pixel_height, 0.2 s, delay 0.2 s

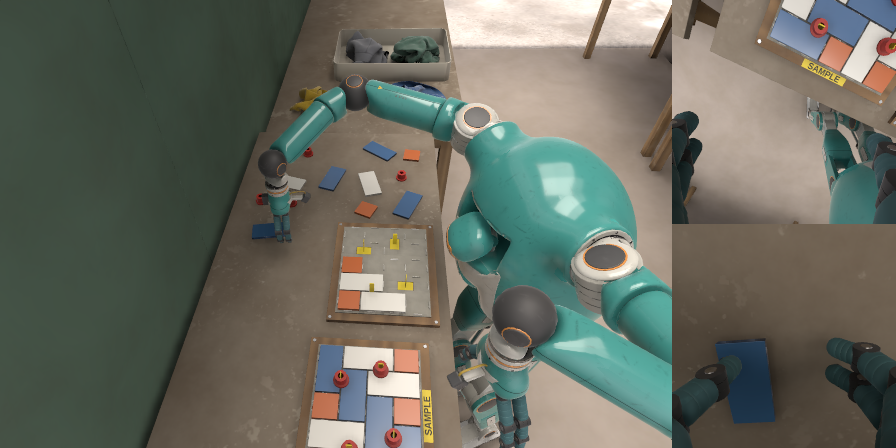R -193 934 891, 1 100 2, 4 2 -100, 66, tips 0 -43 145, 12 41 146, -12 41 146. L 200 710 295, 0 100 0, -29 0 96, 126, tips 0 75 145, 12 -74 147, -12 -74 147. Base. Camera 995, -4 72 69, 100 5 0

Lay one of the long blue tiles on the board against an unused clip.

R271220045498497500501t500500500i500500500m500500500 L486397284500500500500 B500500500
